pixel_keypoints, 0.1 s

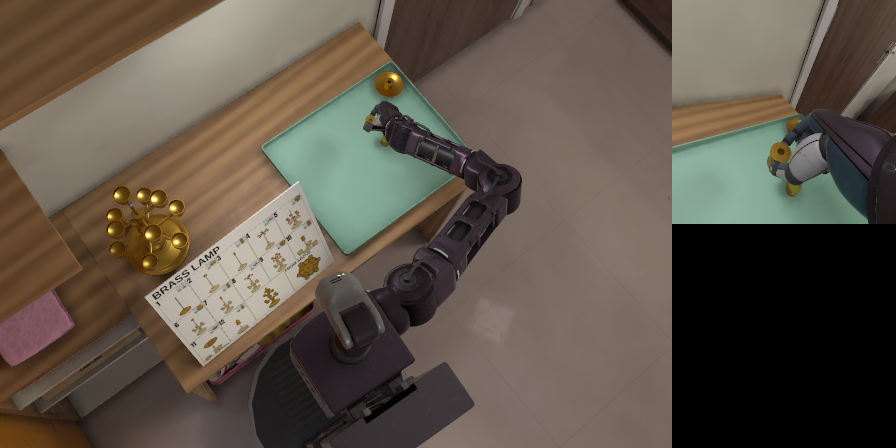R 89 -261 1716, -47 17 87, 24 -92 31, 8, tips 12 25 104, 13 55 105, 5 37 54, -8 34 49, -18 34 44. Base. Camera 1688, 6 -31 -95

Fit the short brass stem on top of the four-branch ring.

R543324476517355478518345476t502514496i502486495m500500499r500501499l500501499 B500500500
